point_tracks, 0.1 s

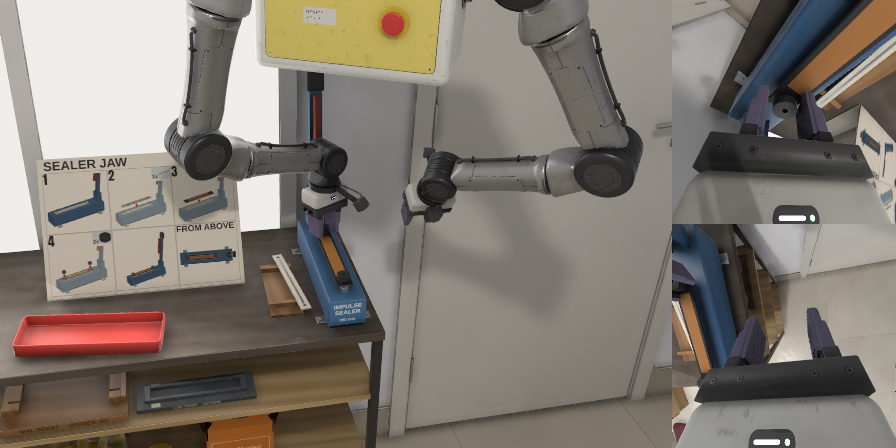R 182 -22 1700, -17 43 89, 97 -10 23, 53. L -27 7 1777, -3 87 50, -74 32 -59, 37. Base. Camera 979, 3 -87 -49
0: (434.1, 187.3, 1.593)
1: (402.9, 214.6, 1.692)
2: (434.4, 211.5, 1.708)
10: (324.1, 178.9, 1.718)
11: (313.5, 230.2, 1.760)
12: (332.2, 222.3, 1.794)
base: (0.000, 0.000, 0.000)

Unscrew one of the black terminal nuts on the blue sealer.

0: (434.0, 187.1, 1.593)
1: (402.8, 214.5, 1.692)
2: (434.3, 211.4, 1.708)
10: (323.8, 178.0, 1.719)
11: (310.4, 226.6, 1.772)
12: (334.9, 224.6, 1.783)
